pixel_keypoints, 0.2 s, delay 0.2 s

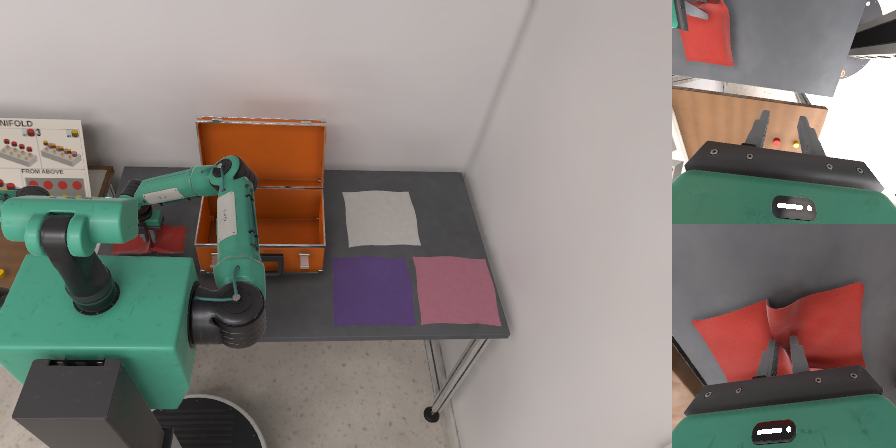R -605 46 1613, -8 63 77, 100 4 7, 18. L -733 88 1336, -7 64 77, 2 77 -64, 42. Base. Camera 1329, 8 -64 -77

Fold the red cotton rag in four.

R307485502311520502319521502 L212505500 B500500500
